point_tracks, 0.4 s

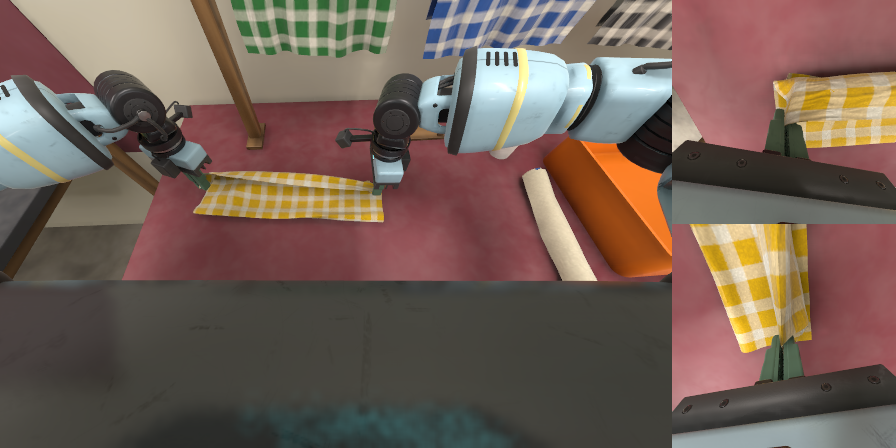R 97 -84 530, 0 46 89, -2 -89 46, 3. L -320 -97 537, 0 45 89, 94 30 -15, 2. Base. Head 0 63. Camera 1275, 0 -45 -89
0: (386.4, 149.7, 0.423)
1: (376.3, 191.6, 0.524)
2: (375.4, 183.8, 0.535)
10: (168.1, 144.5, 0.430)
11: (205.4, 184.0, 0.535)
12: (197.5, 181.5, 0.539)
base: (0.000, 0.000, 0.000)
head: (0.001, 1.101)

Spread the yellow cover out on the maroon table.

0: (385.0, 154.6, 0.444)
1: (375.8, 194.1, 0.545)
2: (374.9, 186.4, 0.555)
10: (174.9, 149.0, 0.449)
11: (209.8, 186.3, 0.554)
12: (201.9, 183.8, 0.558)
